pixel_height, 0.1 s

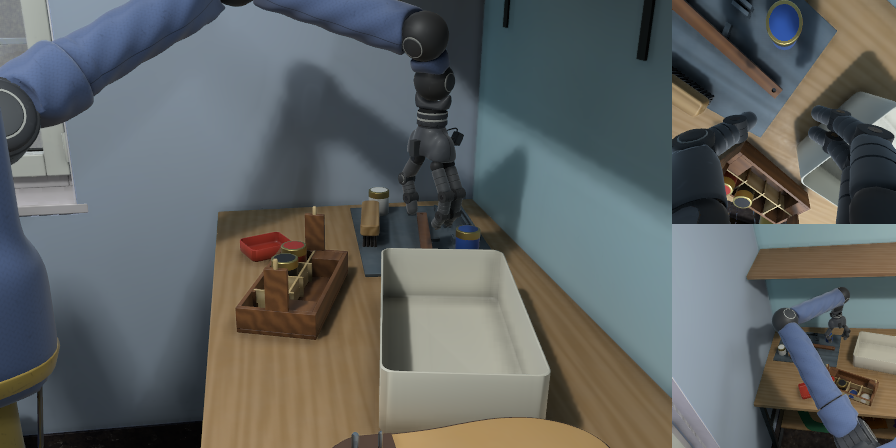R 182 476 1371, -1 100 -1, 56 0 -83, 71, tips 0 -48 177, 15 46 178, -15 46 178. Base. Camera 616, 0 34 94, 100 1 0

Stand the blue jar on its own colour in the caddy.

R449212125501505498501t500500500i500500500
